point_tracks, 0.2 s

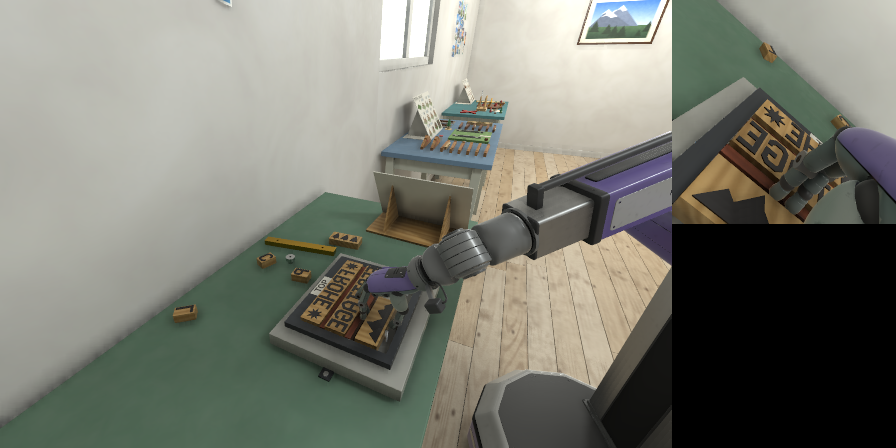R 84 190 651, -10 84 53, -89 -31 33, 44, tips 15 14 122, 24 73 123, 6 73 123, -8 28 65, -17 30 56. Base. Camera 536, -1 -88 -48
0: (386.4, 270.8, 0.587)
1: (390.4, 321.9, 0.640)
2: (361.5, 309.2, 0.662)
3: (0.015, 0.014, 0.122)
4: (0.024, 0.073, 0.123)
5: (0.006, 0.073, 0.123)
6: (-0.008, 0.028, 0.065)
7: (-0.017, 0.030, 0.056)
base: (0.000, 0.000, 0.000)

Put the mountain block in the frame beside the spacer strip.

0: (387.8, 271.0, 0.587)
1: (391.8, 322.6, 0.639)
2: (361.4, 309.0, 0.661)
3: (0.015, 0.012, 0.122)
4: (0.024, 0.076, 0.123)
5: (0.006, 0.076, 0.123)
6: (-0.007, 0.028, 0.064)
7: (-0.016, 0.030, 0.056)
